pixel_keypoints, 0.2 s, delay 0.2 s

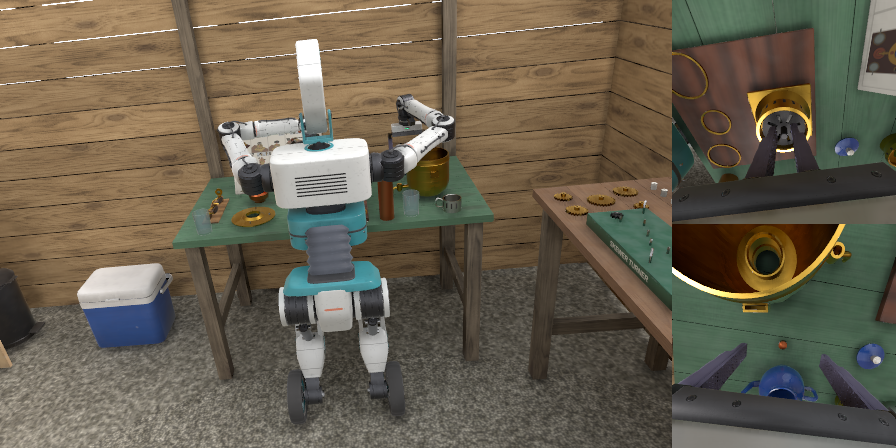R 319 -286 2260, 10 89 44, -100 9 3, 128. L -32 -181 2133, 35 84 42, 0 -45 89, 24. Base. Camera 1619, -10 -89 -45

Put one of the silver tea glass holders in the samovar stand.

L480390496490426497489432497 B500500500
